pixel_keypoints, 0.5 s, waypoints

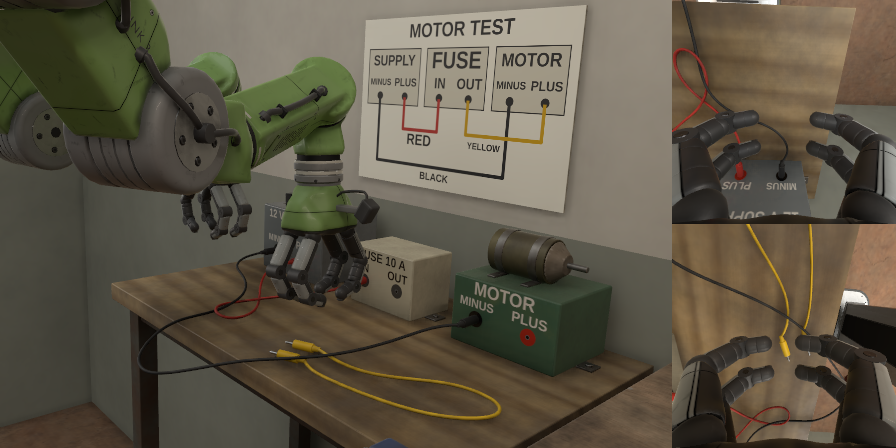R -20 98 818, 1 99 16, -67 12 -73, 22, tips 18 -19 130, 18 19 131, -18 19 131, -18 -19 131. L -206 18 1103, -4 98 21, -66 -18 73, 50, tips 18 33 132, 18 -33 132, -18 -33 132, -18 33 132. Base. Camera 336, 4 -98 -21

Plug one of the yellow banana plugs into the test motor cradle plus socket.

R478549522492679524467693521t500499500i500501500m500500500r500500500 L378409500t501500500i500499499m500500501r500500500 B500500500
